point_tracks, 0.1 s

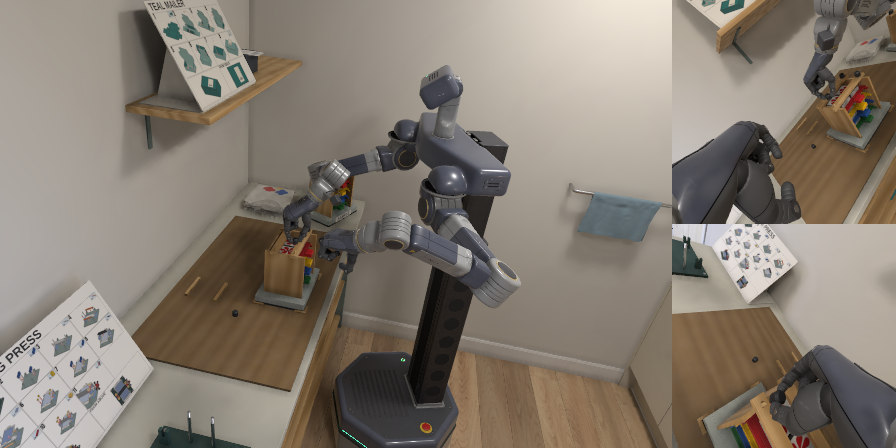R -127 45 1484, -11 88 46, -94 5 -33, 6, tips 16 31 124, 16 59 125, 7 46 62, -10 43 56, -22 42 51. L -8 99 1209, -29 75 60, 74 57 -36, 19, tips 16 -23 107, 17 -71 107, 6 -43 74, -10 -40 66, -21 -39 60. Base. Camera 1024, 9 -87 -48
0: (296.8, 202.7, 1.428)
1: (297.9, 237.3, 1.488)
2: (289.7, 237.9, 1.480)
3: (0.016, 0.031, 0.124)
4: (0.016, 0.059, 0.125)
5: (0.007, 0.046, 0.062)
6: (-0.010, 0.043, 0.056)
7: (-0.022, 0.042, 0.051)
10: (346.6, 226.9, 1.137)
11: (337.7, 267.1, 1.202)
12: (326.3, 257.7, 1.216)
13: (0.016, -0.023, 0.107)
14: (0.017, -0.071, 0.107)
15: (0.006, -0.043, 0.074)
16: (-0.010, -0.040, 0.066)
17: (-0.021, -0.039, 0.060)
base: (0.000, 0.000, 0.000)

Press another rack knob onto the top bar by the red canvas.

0: (297.6, 204.6, 1.429)
1: (297.8, 239.3, 1.487)
2: (291.5, 239.7, 1.481)
3: (0.018, 0.049, 0.118)
4: (0.019, 0.042, 0.119)
6: (-0.011, 0.043, 0.056)
7: (-0.021, 0.042, 0.051)
10: (346.5, 226.7, 1.138)
11: (337.6, 266.9, 1.202)
12: (326.2, 257.6, 1.216)
14: (0.016, -0.071, 0.108)
16: (-0.010, -0.041, 0.065)
